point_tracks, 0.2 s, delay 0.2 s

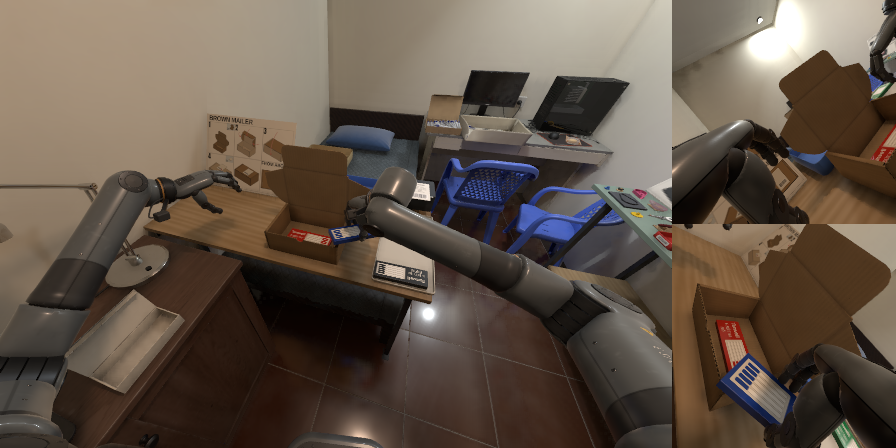R 60 15 637, -1 74 67, -35 -63 69, 51, tips 16 16 123, 27 84 125, 6 83 124, -15 77 121. L -325 -76 666, 34 36 87, -56 82 -12, 66, tips 17 -6 124, 27 -88 125, 6 -88 124, -16 -88 121. Base. Head 5 42. Camera 556, 0 -74 -67
0: (359.6, 193.3, 0.557)
1: (361.6, 236.7, 0.613)
2: (351.2, 220.7, 0.662)
3: (0.016, 0.016, 0.123)
4: (0.027, 0.084, 0.125)
5: (0.006, 0.083, 0.124)
6: (-0.015, 0.077, 0.121)
10: (189.0, 175.7, 0.562)
11: (216.8, 209.4, 0.660)
12: (234.6, 186.0, 0.671)
13: (0.017, -0.006, 0.124)
14: (0.027, -0.088, 0.125)
15: (0.006, -0.088, 0.124)
16: (-0.016, -0.088, 0.121)
base: (0.000, 0.000, 0.000)
head: (0.089, 0.732)

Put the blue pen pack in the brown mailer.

0: (336.7, 188.7, 0.574)
1: (337.0, 230.1, 0.634)
2: (335.7, 217.2, 0.676)
3: (0.019, 0.028, 0.122)
4: (0.026, 0.074, 0.124)
5: (0.006, 0.082, 0.124)
10: (188.8, 175.7, 0.561)
11: (216.6, 209.4, 0.660)
12: (234.4, 186.0, 0.671)
13: (0.017, -0.005, 0.123)
